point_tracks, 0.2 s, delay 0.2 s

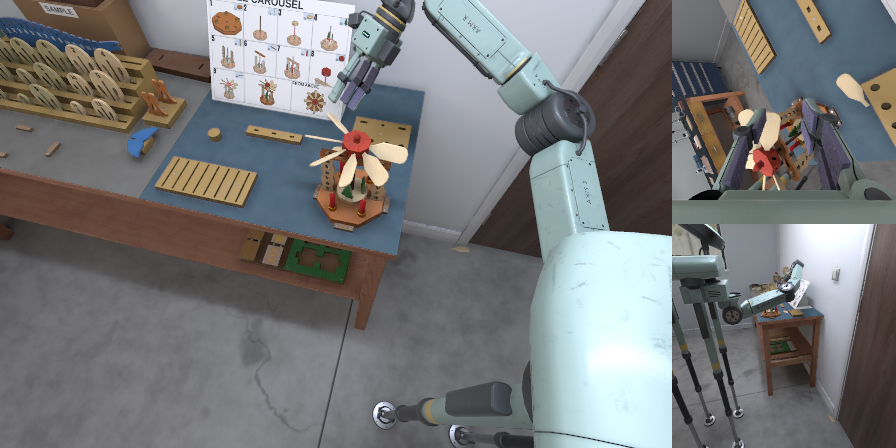R 17 -273 721, -53 70 48, 59 -11 80, 46. Base. Camera 1541, 0 -51 -86
0: (376.2, 41.0, 0.663)
1: (333.9, 91.8, 0.695)
2: (351.5, 97.8, 0.748)
base: (0.000, 0.000, 0.000)

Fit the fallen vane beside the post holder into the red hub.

0: (358.6, 44.4, 0.691)
1: (331.8, 102.3, 0.736)
2: (346.7, 99.3, 0.786)
